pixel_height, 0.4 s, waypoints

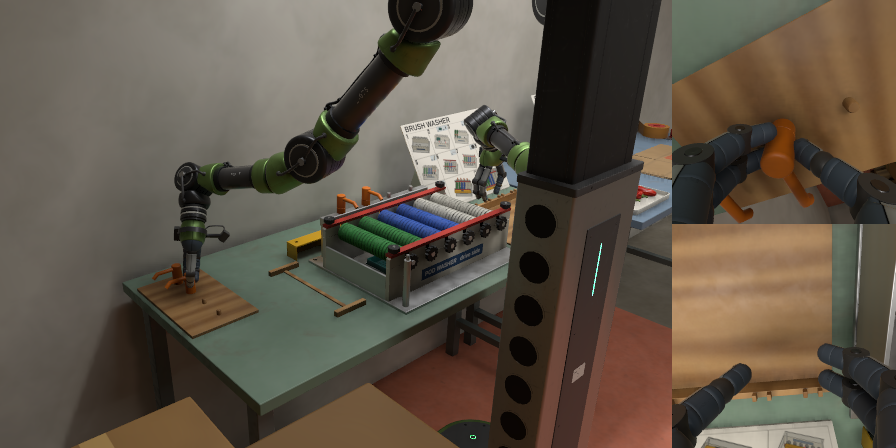R 456 619 1719, 0 100 0, -76 0 -65, 53, tips 0 -35 145, 12 35 147, -12 35 147. L -350 682 1292, -13 99 -2, 18 0 -98, 13, tips 0 14 144, 12 -14 146, -12 -17 146. Base. Camera 719, 0 39 92, 100 0 0

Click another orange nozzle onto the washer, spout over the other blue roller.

R488191100499500500499t500500500 L209258075514489523487t500481492i500516493m500519492 B500500500
